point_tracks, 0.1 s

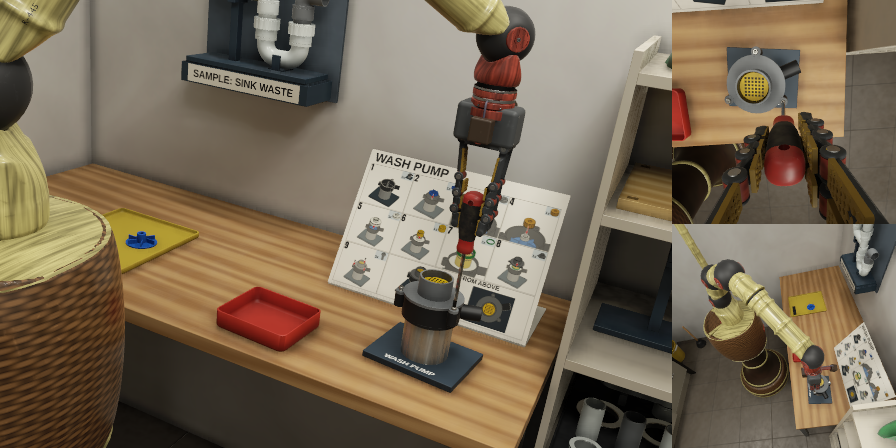R 212 -11 1140, -11 93 35, 88 26 -40, 30. Base. Camera 666, 11 -93 -36
0: (484.4, 141.5, 1.098)
1: (455.4, 211.9, 1.151)
2: (486.0, 220.0, 1.130)
base: (0.000, 0.000, 0.000)

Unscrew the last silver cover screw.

0: (485.5, 142.9, 1.099)
1: (458.3, 215.8, 1.141)
2: (484.1, 218.4, 1.143)
